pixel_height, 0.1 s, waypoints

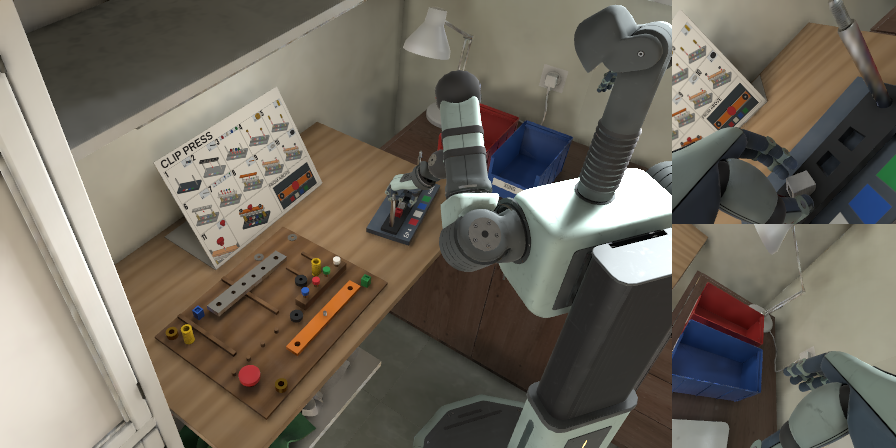R 672 774 1261, 0 100 0, -30 0 95, 81, tips 13 -10 103, 18 89 104, 3 90 105, -11 90 102. L 173 1042 1192, 2 100 6, 89 1 -45, 27, tips 13 -19 104, 20 -59 106, 5 -59 105, -8 -34 55. Base. Camera 1091, 0 69 73, 100 0 0

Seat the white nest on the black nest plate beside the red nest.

R613097317500500500500 L401202046513499493501t500501500m500500500r500500500 B500500500
